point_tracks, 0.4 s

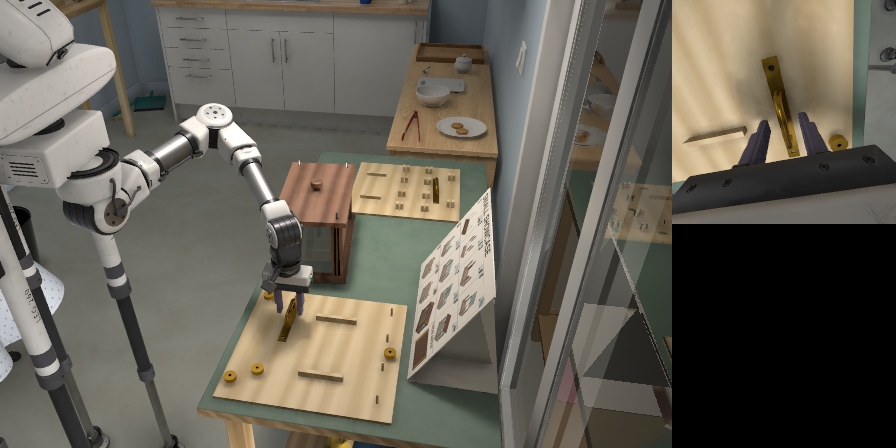R -112 205 1381, 2 84 55, -98 -9 17, 40. Base. Camera 965, -1 -84 -55
0: (286.0, 268.2, 1.315)
1: (301.1, 308.7, 1.375)
2: (277.3, 305.7, 1.386)
base: (0.000, 0.000, 0.000)

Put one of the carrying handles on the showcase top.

0: (286.0, 268.1, 1.315)
1: (293.7, 307.7, 1.379)
2: (284.6, 306.6, 1.383)
